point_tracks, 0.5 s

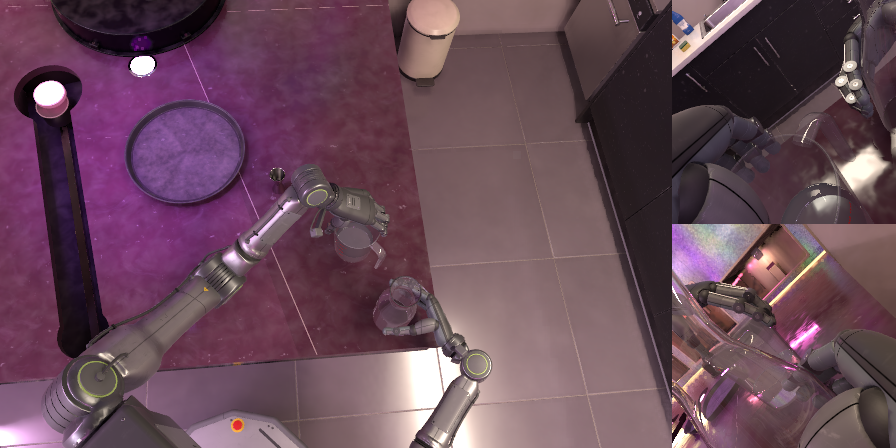R 143 210 1417, -98 -11 18, 17 -91 38, 108, tips 18 -7 148, 25 119 149, 5 118 149, -15 120 145, -33 119 125. L 48 16 1435, -5 38 92, -100 -1 -5, 114, tips 18 11 147, 26 -132 144, 4 -123 149, -15 -119 145, -33 -116 126. Camera 1479, 5 -38 -92
0: (439.1, 312.5, 1.395)
1: (387.8, 330.7, 1.392)
2: (394.6, 282.1, 1.441)
3: (0.018, -0.007, 0.148)
4: (0.025, 0.119, 0.149)
5: (0.005, 0.118, 0.149)
6: (-0.015, 0.120, 0.145)
7: (-0.033, 0.119, 0.125)
10: (357.7, 210.4, 1.324)
11: (327.6, 228.9, 1.431)
12: (379.7, 229.4, 1.438)
13: (0.018, 0.011, 0.147)
14: (0.026, -0.132, 0.144)
15: (0.004, -0.123, 0.149)
16: (-0.015, -0.119, 0.145)
17: (-0.033, -0.116, 0.126)

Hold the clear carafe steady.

0: (439.1, 312.5, 1.394)
1: (388.2, 327.3, 1.395)
2: (394.1, 285.2, 1.438)
3: (0.018, 0.003, 0.148)
4: (0.025, 0.111, 0.149)
5: (0.005, 0.111, 0.149)
6: (-0.015, 0.107, 0.145)
7: (-0.033, 0.112, 0.128)
10: (344.9, 210.4, 1.276)
11: (319.9, 231.5, 1.387)
12: (370.3, 235.6, 1.379)
13: (0.019, -0.023, 0.152)
14: (0.024, -0.110, 0.150)
15: (0.005, -0.105, 0.150)
17: (-0.033, -0.118, 0.125)
